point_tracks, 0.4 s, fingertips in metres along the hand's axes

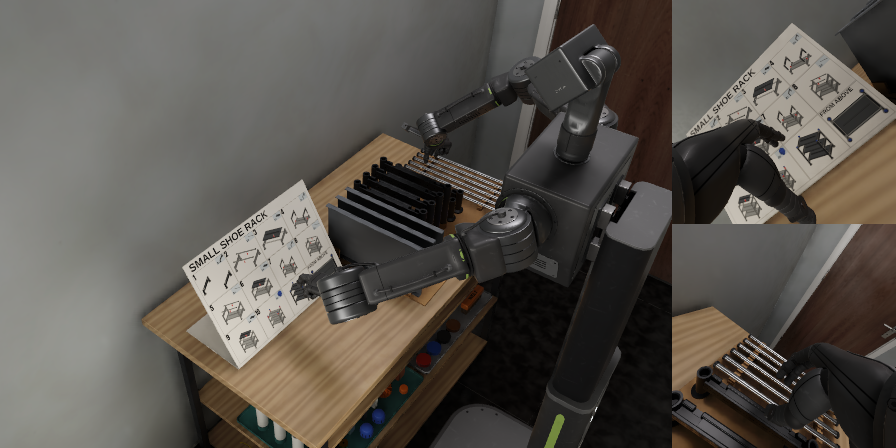R 285 -204 2089, -14 67 73, 59 -54 60, 33, tips 13 17 104, 20 62 106, 5 62 105, -8 34 56, -18 33 50. L -48 180 1734, -27 55 79, 73 65 -20, 81, tips 12 10 103, 20 -89 104, 5 -89 105, -9 -34 55, -18 -33 50. Base. Camera 1407, 0 -74 -67
0: (439.0, 125.0, 2.001)
1: (424.8, 159.9, 2.073)
2: (433.6, 151.4, 2.105)
3 thumb: (0.013, 0.017, 0.104)
4 index: (0.020, 0.062, 0.106)
5 middle: (0.005, 0.062, 0.105)
6 ring: (-0.008, 0.034, 0.056)
7 little: (-0.018, 0.033, 0.050)
10: (328.3, 270.8, 1.639)
11: (330.4, 308.2, 1.723)
12: (301.2, 281.4, 1.744)
13 thumb: (0.012, 0.010, 0.103)
14 index: (0.020, -0.089, 0.104)
15 middle: (0.005, -0.089, 0.105)
16 ring: (-0.009, -0.034, 0.055)
17 little: (-0.018, -0.033, 0.050)
base: (0.000, 0.000, 0.000)

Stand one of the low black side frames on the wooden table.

0: (437.8, 139.6, 2.034)
1: (423.6, 173.4, 2.105)
2: (432.4, 164.9, 2.138)
4 index: (0.020, 0.062, 0.105)
6 ring: (-0.009, 0.034, 0.055)
10: (328.4, 270.7, 1.639)
11: (330.5, 308.1, 1.724)
12: (301.3, 281.3, 1.744)
13 thumb: (0.012, 0.011, 0.103)
14 index: (0.021, -0.089, 0.104)
15 middle: (0.005, -0.090, 0.105)
